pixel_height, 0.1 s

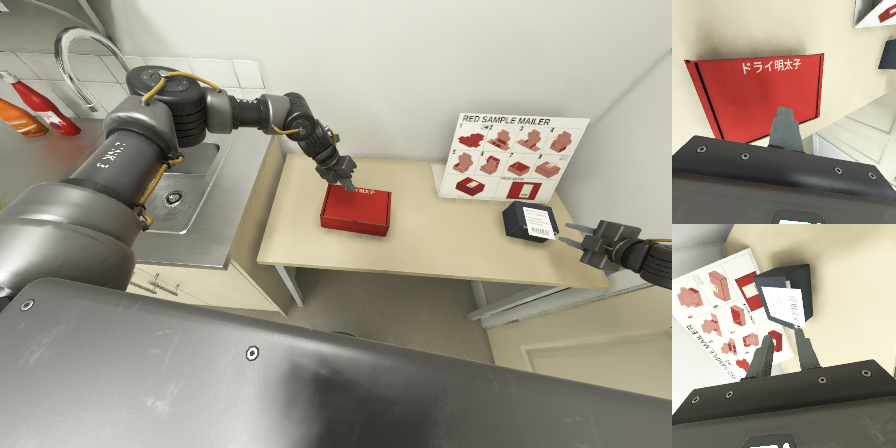R 651 539 318, 2 66 75, -17 74 -65, 30. L 46 546 493, 50 87 -2, 78 -46 -43, 0. Base. Camera 697, 0 84 54, 100 0 0

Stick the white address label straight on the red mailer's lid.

R562236137515495500500 L349187150 B500500500
